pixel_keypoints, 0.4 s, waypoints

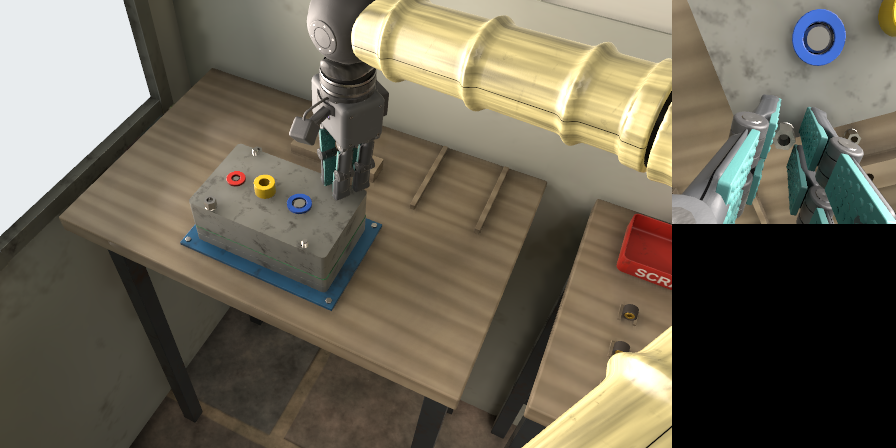R 12 -64 830, -1 63 77, -50 -67 55, 18. Camera 707, 0 -63 -77

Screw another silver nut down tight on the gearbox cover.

R510321500522430509494423490
